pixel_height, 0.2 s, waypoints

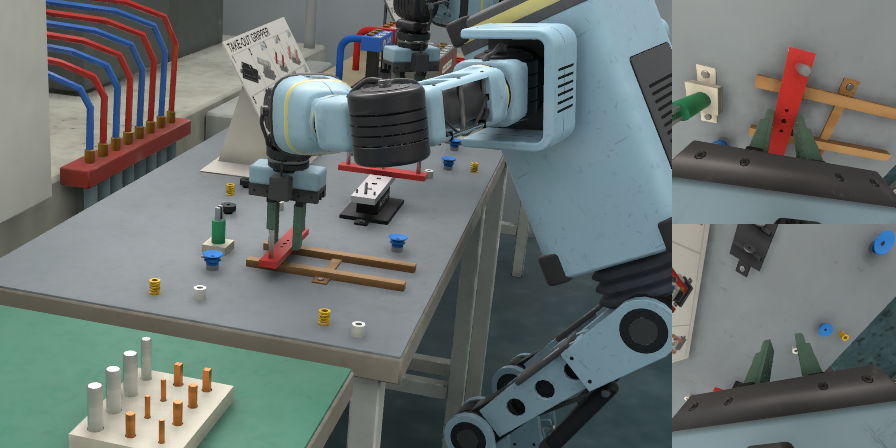R 177 446 2094, 0 100 -1, 89 0 45, 31. L -47 546 1501, 0 100 0, 96 0 -27, 28. Base. Camera 581, 2 32 95, 100 -6 0

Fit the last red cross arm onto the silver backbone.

R407104135 L292221059500486500488 B500500500
